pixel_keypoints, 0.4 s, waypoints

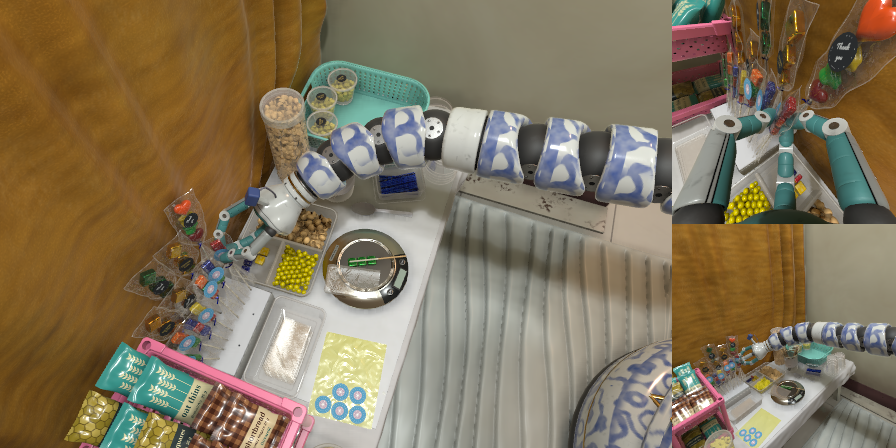R -186 43 827, -78 61 16, -31 -60 74, 9, tips 0 -16 147, 8 7 143, -8 8 143. Camera 1185, -3 -45 -89

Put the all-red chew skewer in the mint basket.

R443479484389543504390531496t500514493i504492500m497491499
